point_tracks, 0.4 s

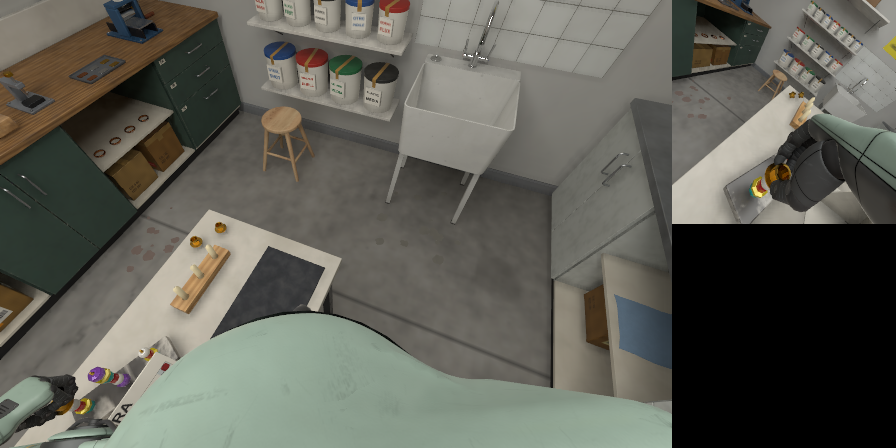R -650 418 692, -1 56 83, 33 -78 53, 21, tips 19 34 148, 31 74 150, 8 74 149, -13 51 67. Base. Camera 953, 0 -56 -83
0: (9.3, 399.0, 0.593)
1: (48.1, 412.6, 0.682)
2: (62.6, 393.3, 0.703)
3: (0.019, 0.034, 0.148)
4: (0.031, 0.074, 0.150)
5: (0.008, 0.074, 0.149)
6: (-0.013, 0.051, 0.067)
base: (0.000, 0.000, 0.000)

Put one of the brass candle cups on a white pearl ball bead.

0: (9.7, 398.5, 0.594)
1: (47.5, 412.8, 0.682)
2: (64.1, 393.2, 0.704)
3: (0.019, 0.033, 0.148)
4: (0.031, 0.075, 0.150)
5: (0.008, 0.075, 0.149)
6: (-0.013, 0.052, 0.067)
